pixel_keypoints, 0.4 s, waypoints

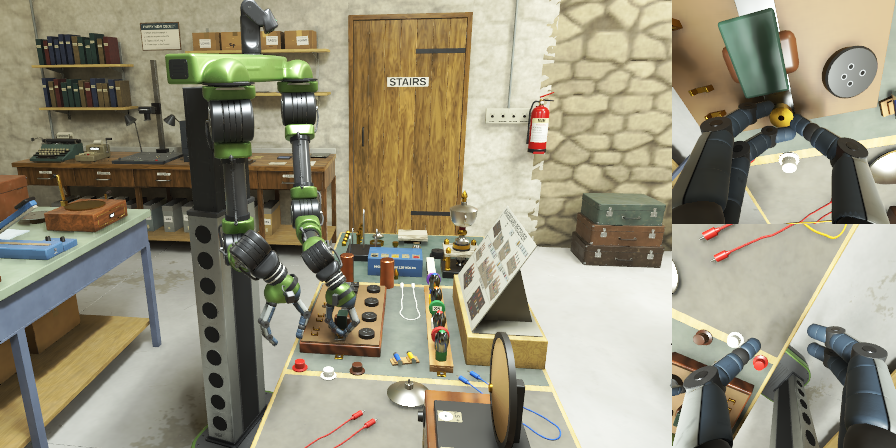R -124 275 1272, 7 99 12, -90 11 -42, 51, tips 0 -35 146, 12 33 146, -12 33 146. L 14 317 1514, 1 96 28, 90 11 -41, 3, tips 0 14 142, 12 -19 147, -12 6 137. Base. Camera 801, -1 -96 -29

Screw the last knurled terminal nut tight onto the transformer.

R454589509469655508446663510t500501500i500499500m500499500 L504602503508659502499656505t500504500i500497500m500497500 B500500500
